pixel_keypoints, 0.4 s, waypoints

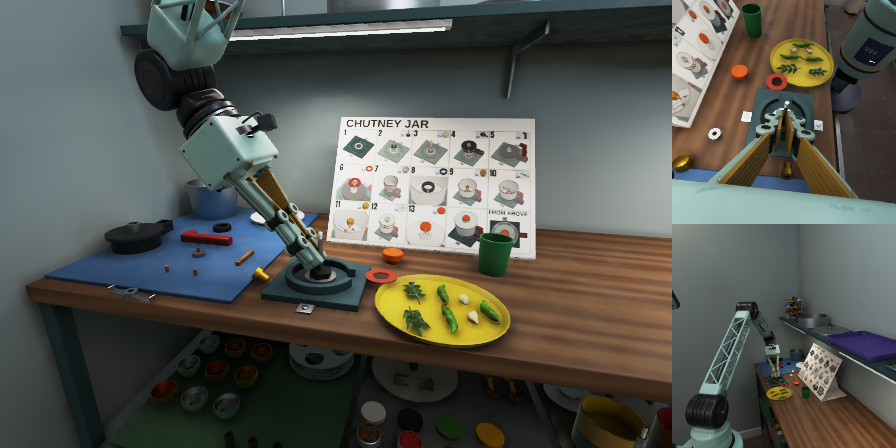R -43 48 545, 59 80 10, -24 29 -93, 6. Camera 266, 1 -95 -30

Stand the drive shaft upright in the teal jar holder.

R428449495475535493471542502
